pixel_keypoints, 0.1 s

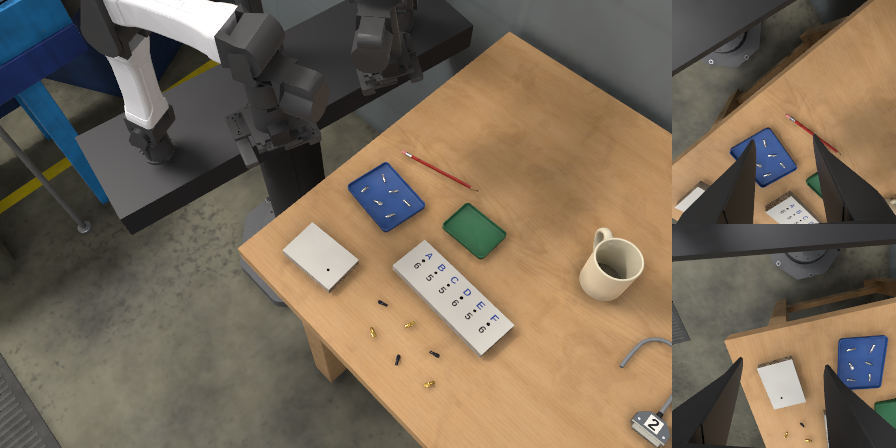R -113 -153 1034, 5 48 87, 91 -37 16, 75. L 91 -276 1108, 20 49 85, 96 -25 -8, 53. Camera 1024, -6 -49 -87

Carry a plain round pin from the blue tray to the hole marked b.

R415310489400392492453368488 L540215500571284494534292503
